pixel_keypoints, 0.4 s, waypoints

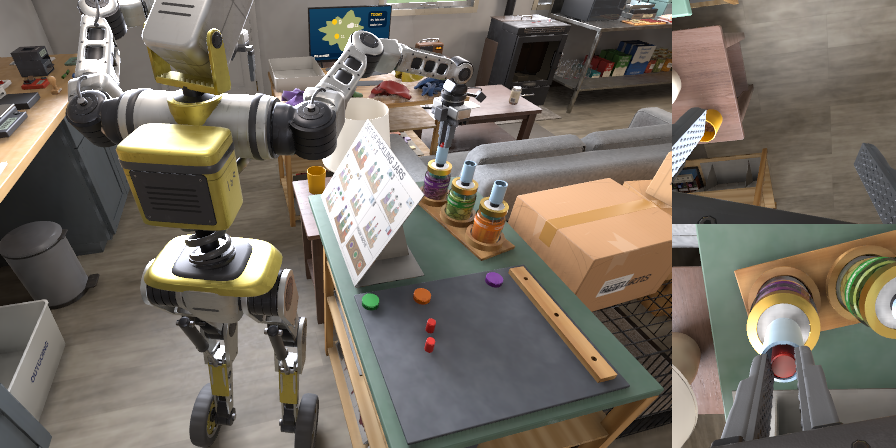R 328 -248 1180, 0 78 62, 43 56 -71, 18. L -305 -437 1154, -1 78 62, -99 -7 8, 110. Base. Camera 1530, 1 -78 -62

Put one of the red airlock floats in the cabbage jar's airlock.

R614318501602371504612381498 L390212500 B500500500
